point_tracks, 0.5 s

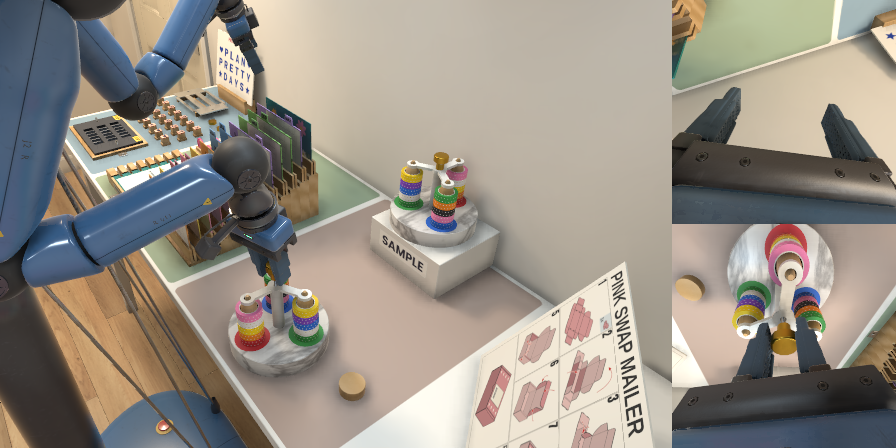R -103 77 836, 11 70 71, -82 -34 46, 28. L -206 -423 1282, 27 52 81, -26 -77 58, 94. Base. Camera 1573, 1 -81 -58
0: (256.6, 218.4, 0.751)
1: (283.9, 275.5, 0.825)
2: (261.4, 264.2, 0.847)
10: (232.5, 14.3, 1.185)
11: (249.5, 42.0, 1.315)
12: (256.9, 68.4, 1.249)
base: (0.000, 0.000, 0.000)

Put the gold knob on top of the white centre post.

0: (257.6, 223.3, 0.757)
1: (282.9, 278.5, 0.833)
2: (264.2, 269.0, 0.852)
10: (232.5, 14.3, 1.185)
11: (249.5, 42.0, 1.315)
12: (256.8, 68.4, 1.249)
